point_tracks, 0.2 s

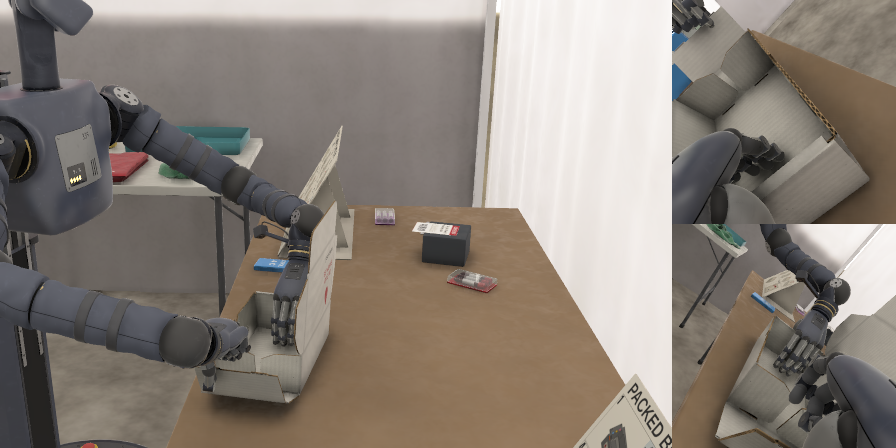R -194 241 1279, 7 75 66, 19 -66 72, 29, tips 16 16 107, 16 77 107, 6 44 74, -10 40 66, -21 39 60. L -100 211 1577, 0 94 35, 26 -34 90, 96, tips 15 10 124, 21 -103 125, 4 -104 125, -12 -105 121, -27 -100 105. Base. Camera 1516, 1 -94 -33
0: (206.3, 319.1, 1.200)
1: (214.6, 378.4, 1.261)
2: (223.5, 355.1, 1.297)
3: (0.016, 0.016, 0.107)
4: (0.016, 0.077, 0.107)
5: (0.006, 0.044, 0.074)
6: (-0.010, 0.040, 0.066)
7: (-0.021, 0.039, 0.060)
10: (285.3, 271.9, 1.535)
11: (295.5, 312.4, 1.630)
12: (277.4, 338.3, 1.525)
13: (0.015, 0.010, 0.124)
14: (0.021, -0.103, 0.125)
15: (0.004, -0.104, 0.125)
16: (-0.012, -0.105, 0.121)
17: (-0.027, -0.100, 0.105)
base: (0.000, 0.000, 0.000)

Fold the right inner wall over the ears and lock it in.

0: (212.5, 299.0, 1.219)
1: (219.6, 359.5, 1.278)
2: (228.3, 337.7, 1.314)
3: (0.016, 0.017, 0.107)
10: (285.1, 275.2, 1.536)
11: (295.3, 314.5, 1.632)
12: (277.2, 341.5, 1.528)
15: (0.003, -0.108, 0.125)
17: (-0.028, -0.103, 0.103)
